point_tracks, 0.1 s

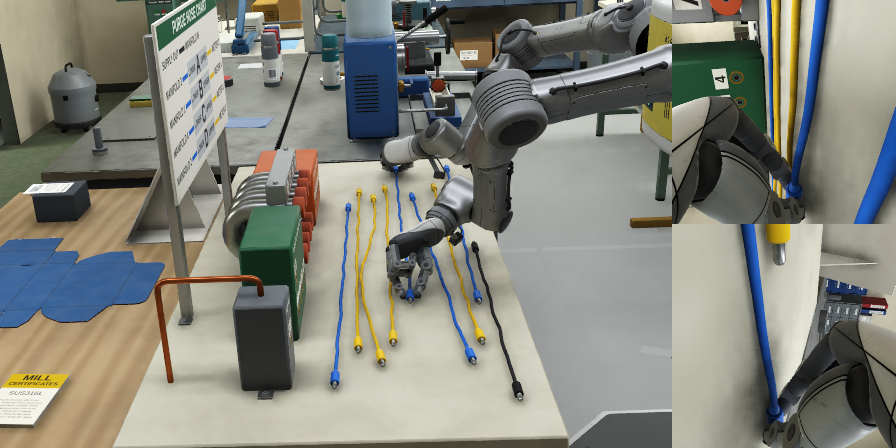R 161 -151 2268, 3 23 97, -100 0 3, 1, tips 16 37 135, 17 61 135, 7 47 77, -11 43 69. L 138 126 1574, -3 84 -55, 100 1 -4, 0, tips 16 -37 134, 20 -61 135, 7 -47 77, -11 -43 69. Base. Camera 724, -5 -93 -37
0: (396.3, 153.5, 2.151)
1: (398.3, 167.2, 2.268)
2: (390.7, 167.2, 2.268)
3: (0.016, 0.037, 0.135)
4: (0.017, 0.061, 0.135)
5: (0.007, 0.047, 0.077)
6: (-0.011, 0.043, 0.069)
10: (406.9, 236.1, 1.640)
11: (413.6, 289.9, 1.574)
12: (402.8, 289.8, 1.575)
13: (0.016, -0.037, 0.134)
14: (0.020, -0.061, 0.135)
15: (0.007, -0.047, 0.077)
16: (-0.011, -0.043, 0.069)
base: (0.000, 0.000, 0.000)

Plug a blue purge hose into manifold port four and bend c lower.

0: (395.5, 148.5, 2.146)
1: (397.3, 162.6, 2.262)
2: (389.9, 162.6, 2.263)
3: (0.019, 0.064, 0.124)
4: (0.021, 0.039, 0.125)
5: (0.007, 0.047, 0.074)
6: (-0.011, 0.044, 0.066)
10: (406.3, 230.2, 1.636)
11: (412.9, 283.9, 1.570)
12: (402.2, 283.8, 1.571)
13: (0.020, -0.065, 0.122)
14: (0.022, -0.035, 0.123)
15: (0.007, -0.047, 0.074)
16: (-0.011, -0.043, 0.066)
